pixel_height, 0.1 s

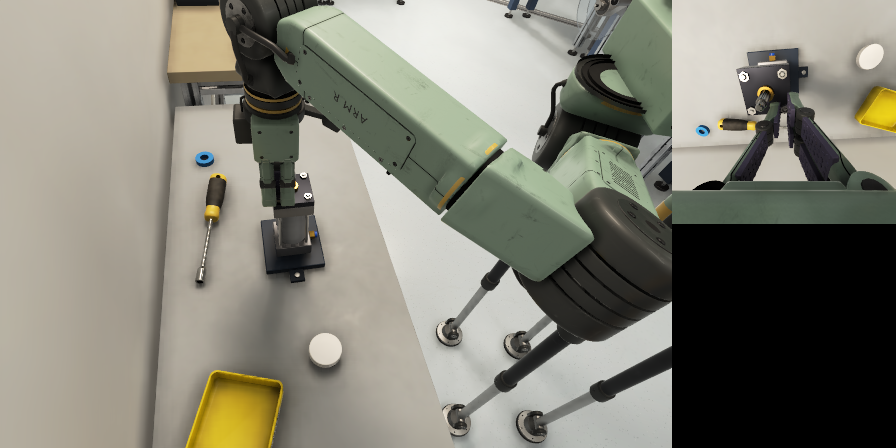R -48 419 390, 0 100 0, 12 0 -99, 8. Base. Camera 584, 6 78 62, 100 -8 0

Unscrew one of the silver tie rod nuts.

R277190166500447500499 B500500500
